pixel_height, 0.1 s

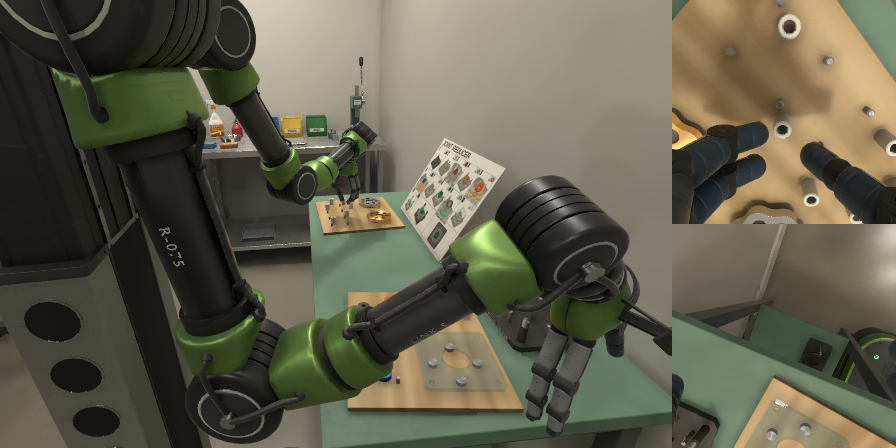R 279 344 307, 17 98 0, -84 15 -51, 126, tips 0 -75 146, 12 74 147, -12 74 147. L 23 434 1200, 0 100 0, -78 0 63, 21, tips 0 19 146, 12 -18 147, -12 -18 146. Base. Camera 515, -1 41 91, 100 3 0

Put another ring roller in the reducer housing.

R582377172t500500500i500500500m500500500 L345201065500499500500t500500500i500501500m500499500 B500500500
